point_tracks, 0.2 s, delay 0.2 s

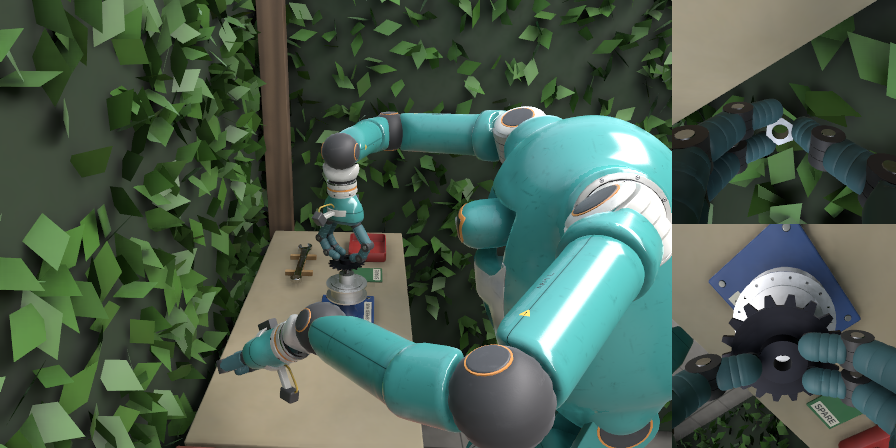R 21 75 1153, 5 92 38, -78 -20 59, 21, tips 0 -21 129, 12 16 131, -12 18 131. L -166 231 901, -63 38 68, -71 6 -70, 6, tips 0 13 145, 12 -9 147, -12 -12 146. Base. Camera 652, -1 -92 -39
0: (342.1, 205.3, 1.107)
1: (352.6, 260.9, 1.141)
2: (337.1, 256.2, 1.165)
3: (0.000, -0.021, 0.129)
4: (0.012, 0.016, 0.131)
5: (-0.012, 0.018, 0.131)
10: (274.6, 346.6, 0.819)
11: (227.3, 365.2, 0.891)
12: (240.9, 361.3, 0.910)
13: (0.000, 0.013, 0.145)
14: (0.012, -0.009, 0.147)
15: (-0.012, -0.012, 0.146)
base: (0.000, 0.000, 0.000)

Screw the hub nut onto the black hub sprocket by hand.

0: (341.8, 214.2, 1.114)
1: (349.9, 268.2, 1.153)
2: (340.0, 265.2, 1.168)
3: (0.000, -0.016, 0.126)
4: (0.012, 0.013, 0.130)
5: (-0.012, 0.012, 0.129)
10: (274.9, 346.5, 0.819)
11: (229.2, 364.6, 0.894)
12: (239.4, 361.7, 0.908)
13: (0.000, 0.005, 0.142)
14: (0.012, -0.003, 0.144)
15: (-0.012, -0.006, 0.143)
